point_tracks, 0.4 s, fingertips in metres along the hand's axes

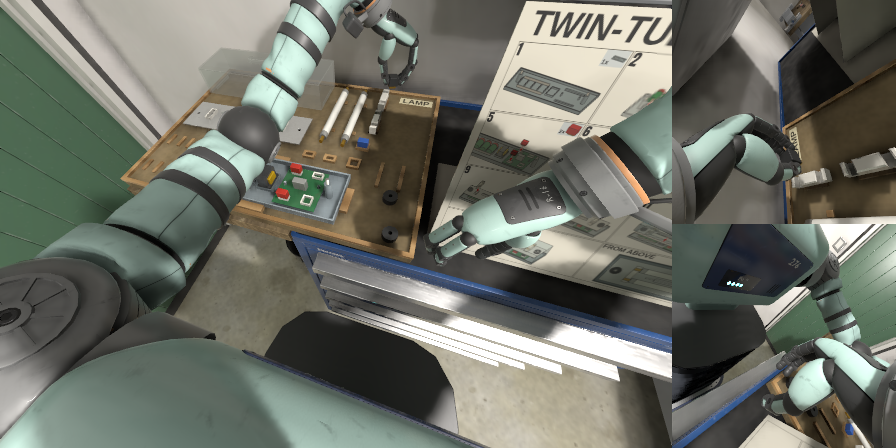R 153 36 271, 5 48 87, -100 6 3, 37, tips 13 15 104, 20 64 106, 5 64 105. L 120 -302 464, 6 44 90, -99 12 0, 14, tips 13 -26 104, 20 -52 105, 5 -52 105. Base. Head 18 52. Camera 1320, -5 -49 -87
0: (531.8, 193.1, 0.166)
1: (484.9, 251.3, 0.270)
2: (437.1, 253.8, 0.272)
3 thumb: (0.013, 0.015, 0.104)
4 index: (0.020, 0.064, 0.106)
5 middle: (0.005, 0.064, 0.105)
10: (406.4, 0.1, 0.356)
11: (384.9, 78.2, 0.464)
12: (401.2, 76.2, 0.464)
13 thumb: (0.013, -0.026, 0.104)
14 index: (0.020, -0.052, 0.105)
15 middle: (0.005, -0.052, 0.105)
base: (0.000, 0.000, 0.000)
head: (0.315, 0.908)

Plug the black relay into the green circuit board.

0: (531.3, 193.5, 0.167)
1: (484.7, 251.4, 0.271)
2: (437.1, 253.9, 0.273)
3 thumb: (0.013, 0.015, 0.105)
10: (406.3, 0.6, 0.356)
11: (388.2, 78.1, 0.464)
12: (397.7, 76.9, 0.464)
13 thumb: (0.014, -0.042, 0.099)
14 index: (0.019, -0.044, 0.102)
15 middle: (0.004, -0.045, 0.102)
head: (0.314, 0.908)
